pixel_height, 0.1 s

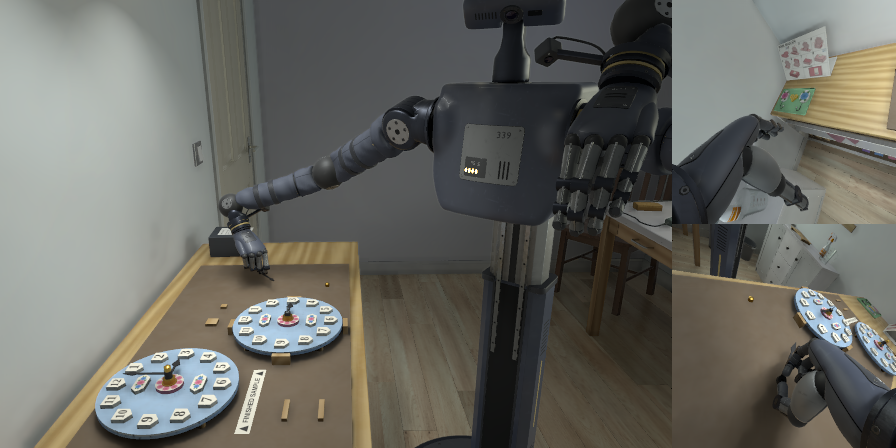R -237 567 1307, 6 100 5, 58 0 -81, 3, tips 18 33 106, 18 58 108, 7 45 64, -10 42 57, -22 42 52. L 273 151 514, 0 100 0, 66 0 75, 96, tips 15 12 123, 21 -106 124, 4 -106 125, -12 -107 122, -28 -104 102. Base. Camera 607, -1 30 95, 100 2 0

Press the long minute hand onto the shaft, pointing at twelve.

R262268067500529500497t500503499i500496498m500500500r500500500l501500500 L582207456 B500500500
